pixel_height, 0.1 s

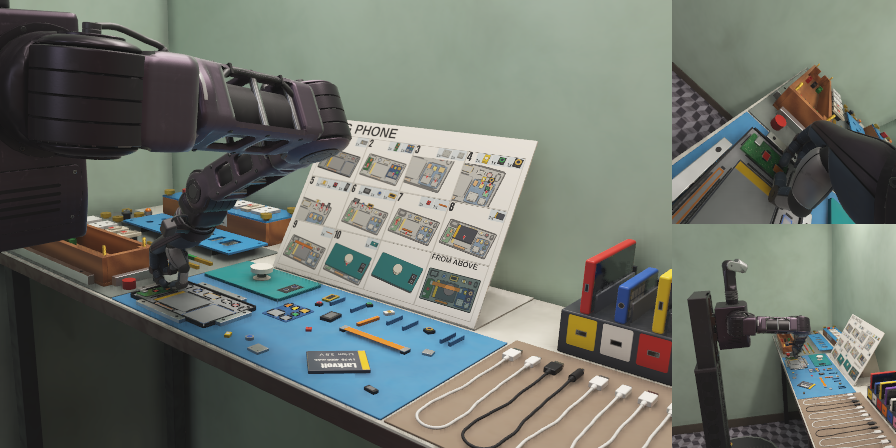R -262 383 1080, 0 100 0, -77 0 64, 3, tips 14 25 90, 16 45 92, 6 37 56, -8 34 51, -18 34 46. Base. Camera 387, 1 24 97, 100 -3 0

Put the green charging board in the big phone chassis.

R168288003500500500504t500497500i500503500m500500500r500500500l499500499 B500500500
